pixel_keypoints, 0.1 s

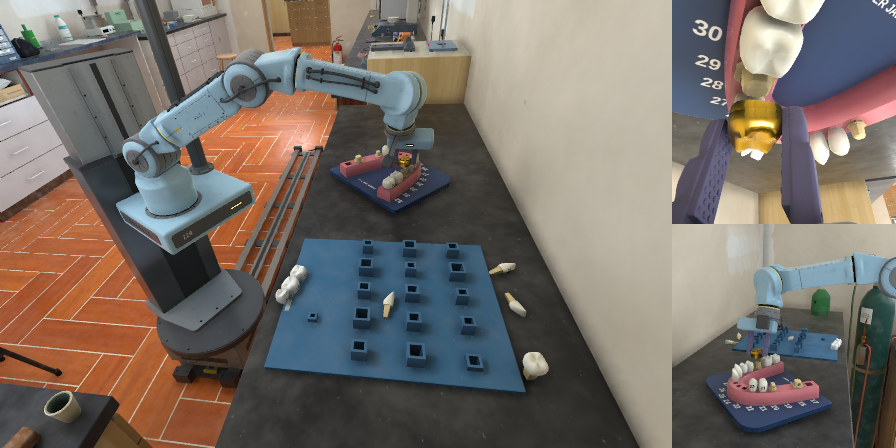R 158 -166 855, 12 54 84, -98 -7 18, 32. Camera 491, -6 -79 -61

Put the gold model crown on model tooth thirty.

R563352507564407510557406503
